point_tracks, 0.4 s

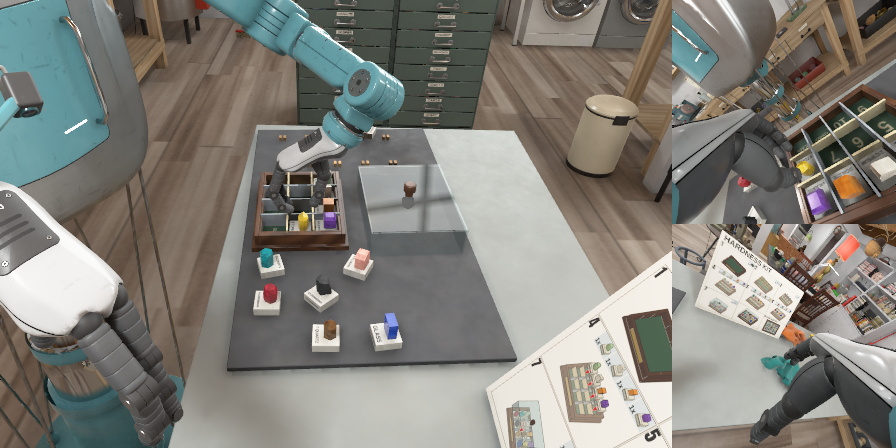R -158 98 339, -2 79 62, 85 34 -40, 96, tips 15 -12 123, 21 106 124, 4 106 125. L -58 -38 849, -4 78 62, 98 -9 18, 27, tips 15 -26 124, 21 -68 125, 4 -68 125. Base. Camera 584, 2 -79 -62
0: (36.8, 229.3, 0.265)
1: (42.6, 333.1, 0.362)
2: (159.9, 411.8, 0.316)
3: (0.015, -0.012, 0.123)
4: (0.021, 0.106, 0.124)
5: (0.004, 0.106, 0.125)
10: (299.9, 136.3, 0.775)
11: (314.0, 199.1, 0.853)
12: (286.3, 201.4, 0.845)
13: (0.015, -0.026, 0.124)
14: (0.021, -0.068, 0.125)
15: (0.004, -0.068, 0.125)
base: (0.000, 0.000, 0.000)

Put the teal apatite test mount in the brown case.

0: (36.6, 229.4, 0.265)
1: (42.5, 333.2, 0.362)
2: (159.7, 411.9, 0.316)
10: (265.9, 166.0, 0.730)
11: (282.1, 225.2, 0.817)
12: (257.5, 237.2, 0.791)
